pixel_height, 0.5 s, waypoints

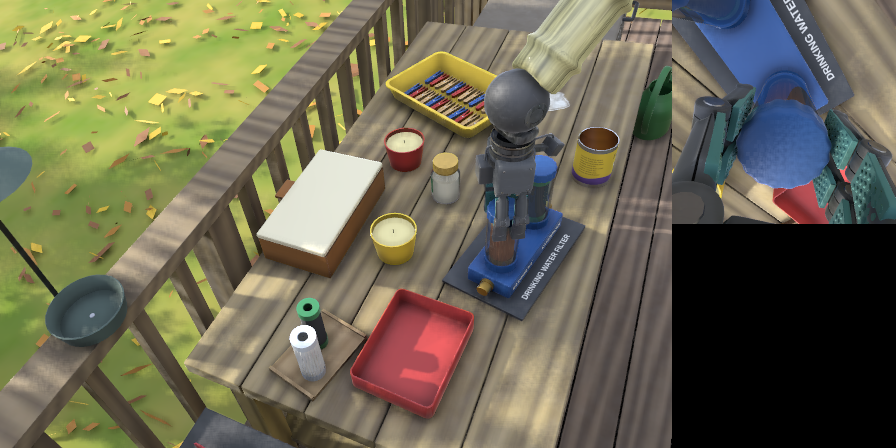R 180 728 686, -1 100 1, 3 1 -100, 56. Base. Camera 889, -10 71 69, 99 14 0

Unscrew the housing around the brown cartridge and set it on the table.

R504216161500369499490 B500500500
